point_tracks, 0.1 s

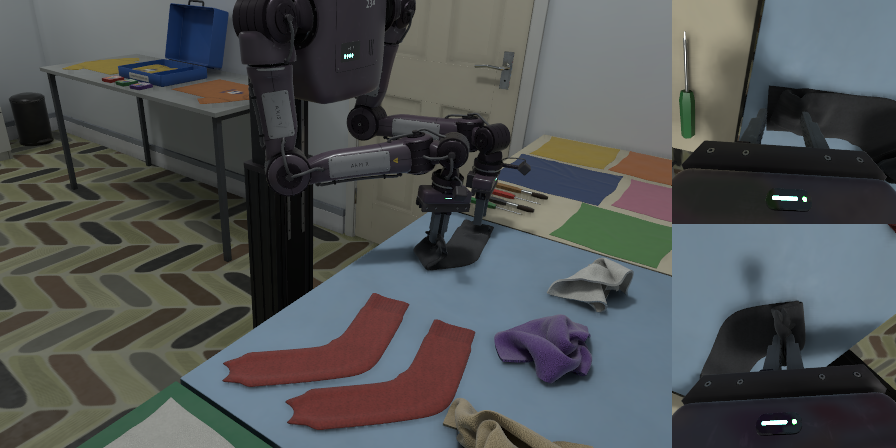R 231 30 1260, -9 90 43, -98 1 -22, 6. L 373 -21 1419, -2 89 45, -41 40 -82, 48. Base. Camera 1425, 2 -90 -45
0: (444.7, 187.6, 1.209)
1: (440.9, 236.0, 1.263)
2: (430.2, 236.1, 1.257)
10: (485.9, 171.4, 1.365)
11: (476.5, 220.0, 1.391)
12: (481.7, 209.8, 1.446)
base: (0.000, 0.000, 0.000)

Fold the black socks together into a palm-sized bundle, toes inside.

0: (452.3, 190.7, 1.216)
1: (447.0, 238.8, 1.269)
2: (435.9, 238.6, 1.263)
10: (485.8, 171.4, 1.365)
11: (476.4, 220.0, 1.391)
12: (481.6, 209.8, 1.446)
